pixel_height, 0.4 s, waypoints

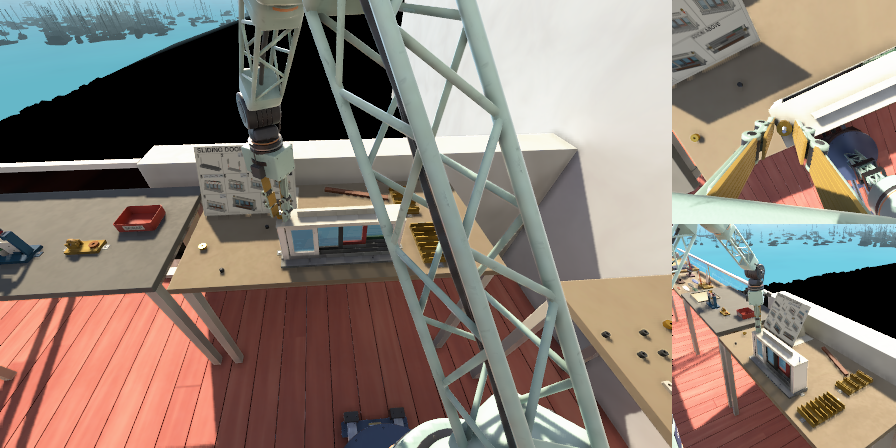R -189 569 655, 0 100 0, 88 0 -48, 38. Base. Camera 783, 0 69 72, 100 0 0

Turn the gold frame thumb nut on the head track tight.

R279211214500427500500 B500500500
